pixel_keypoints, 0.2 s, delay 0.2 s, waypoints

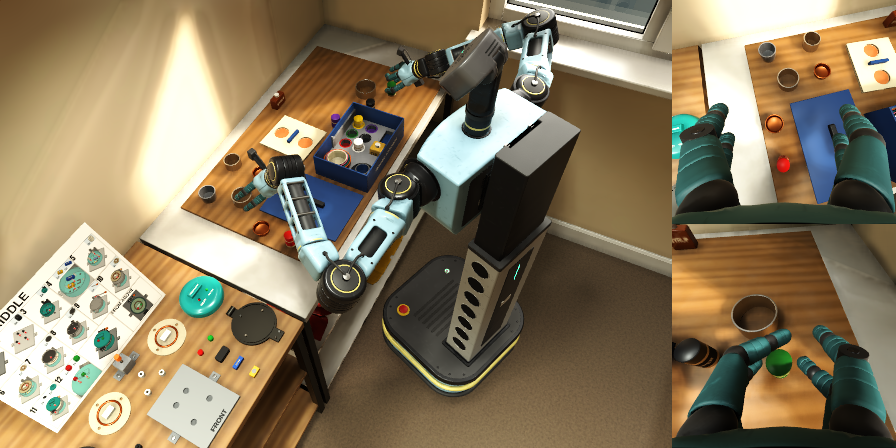R 188 -496 1855, -58 2 82, 58 -69 43, 23, tips 19 0 128, 19 39 137, -19 23 131, -19 -34 131. L -199 -97 1435, -38 12 92, 69 -63 37, 112, tips 19 66 131, 19 -66 131, -19 -66 131, -19 66 131. Base. Camera 1316, -7 -57 -82

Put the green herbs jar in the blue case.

R577272501549291500558279502t500501499i500503499m500496500r500506500 L437431500443422500407467500 B500501500
